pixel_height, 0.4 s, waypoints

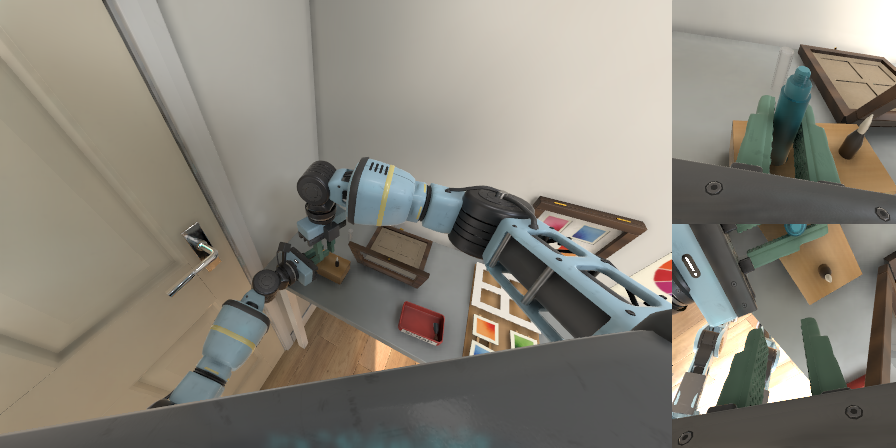R -28 471 370, 4 100 -6, 77 1 64, 27. L -41 564 444, 68 18 71, 72 -2 -69, 16. Base. Head -8 45. Camera 630, 0 71 71, 100 0 0

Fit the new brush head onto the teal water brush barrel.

R334244134497486497500 L322250066500500500493 B500500500
